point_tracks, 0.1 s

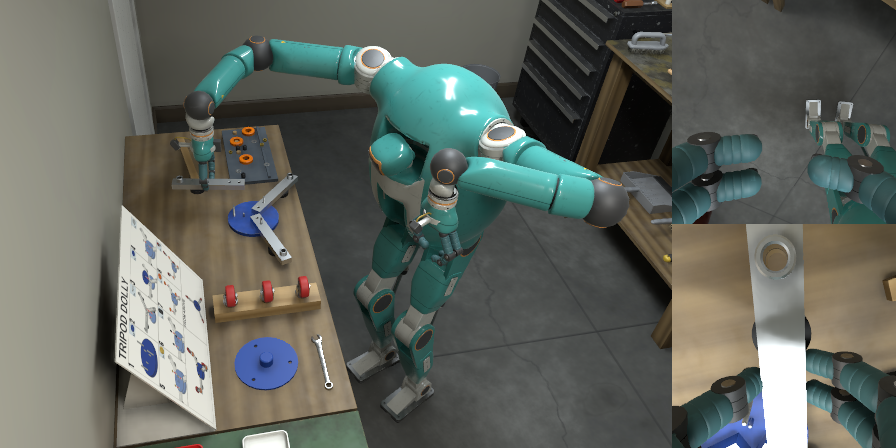R -350 -115 1759, -5 76 65, -5 -65 75, 22, tips 0 -20 145, 12 19 146, -12 19 146. L 208 64 1422, -5 75 66, -61 -54 57, 26, tips 0 23 129, 12 -21 131, -12 -21 131. Base. Camera 1187, 5 -75 -66
0: (201.9, 143.2, 1.681)
1: (204.8, 185.2, 1.743)
2: (206.3, 175.7, 1.775)
3: (0.000, -0.020, 0.145)
4: (0.012, 0.019, 0.146)
5: (-0.012, 0.019, 0.146)
10: (438.6, 210.6, 1.343)
11: (422.9, 246.5, 1.435)
12: (437.6, 258.6, 1.409)
13: (0.000, 0.023, 0.129)
14: (0.012, -0.021, 0.131)
15: (-0.012, -0.021, 0.131)
base: (0.000, 0.000, 0.000)

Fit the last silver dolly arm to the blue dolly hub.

0: (206.8, 151.2, 1.681)
1: (209.5, 191.4, 1.748)
2: (211.0, 185.2, 1.769)
3: (0.000, -0.003, 0.138)
4: (0.012, 0.006, 0.141)
5: (-0.012, 0.005, 0.141)
10: (438.6, 210.8, 1.343)
11: (422.8, 246.7, 1.435)
12: (437.5, 258.7, 1.409)
14: (0.012, -0.020, 0.130)
15: (-0.012, -0.020, 0.130)
